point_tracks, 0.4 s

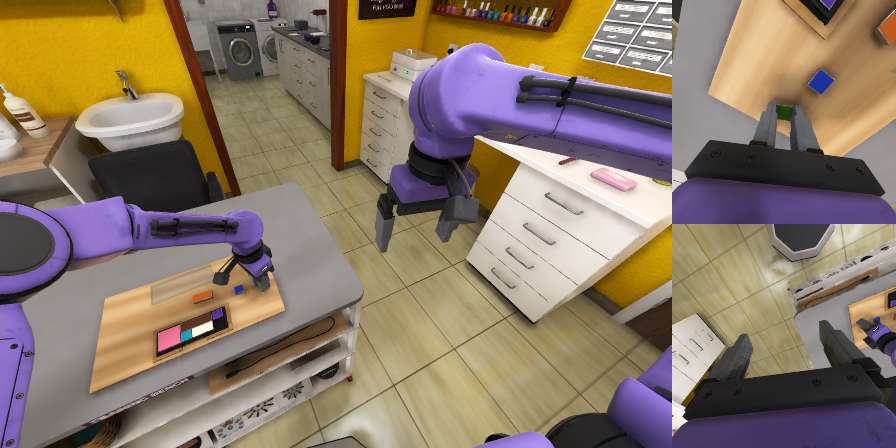R 123 19 409, 0 71 70, -98 14 -14, 94. L -203 158 695, 0 71 70, -76 -45 46, 23. Base. Camera 624, 0 -71 -70
0: (432.2, 170.7, 0.325)
1: (445.0, 230.0, 0.417)
2: (378.0, 240.6, 0.401)
10: (249.6, 253.5, 0.611)
11: (254.9, 277.2, 0.705)
12: (264.8, 286.0, 0.685)
base: (0.000, 0.000, 0.000)

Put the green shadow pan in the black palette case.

0: (432.1, 170.8, 0.325)
1: (444.9, 230.0, 0.417)
2: (377.9, 240.7, 0.401)
10: (248.8, 251.2, 0.605)
11: (254.9, 275.9, 0.698)
12: (263.5, 283.5, 0.681)
